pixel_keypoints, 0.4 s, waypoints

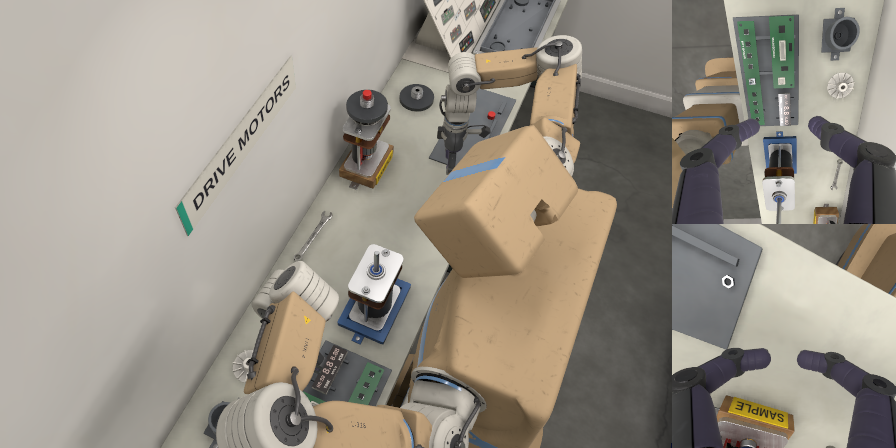R 295 -158 1664, 3 57 82, -8 82 -57, 22, tips 0 -19 130, 0 19 131. L -72 242 1132, 4 56 83, -90 -35 27, 46, tips 0 31 146, 0 -31 146. Base. Camera 1388, -4 -56 -83

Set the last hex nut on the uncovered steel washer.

R635351546628389542629403545t500500500i500500500 L452659500442688501476712499i500500500 B500500500
